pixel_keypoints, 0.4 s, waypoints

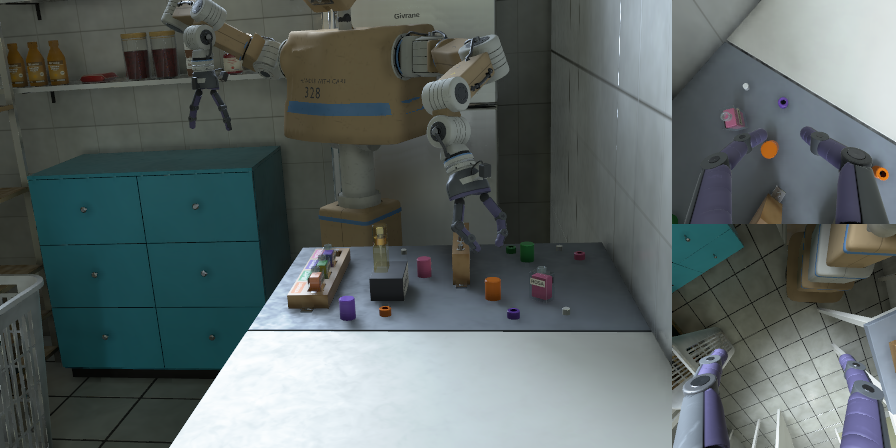R -349 -275 2082, 8 96 27, 78 11 -62, 126, tips 0 -74 146, 0 74 147. L 293 36 1459, 28 94 -19, -89 19 -41, 38, tips 0 27 146, 0 -27 147. Base. Camera 581, -7 -96 -27

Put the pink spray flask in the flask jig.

R369286500357349500392352500t500500500i500500500 L669448506683536506702526511i500500500 B500500500
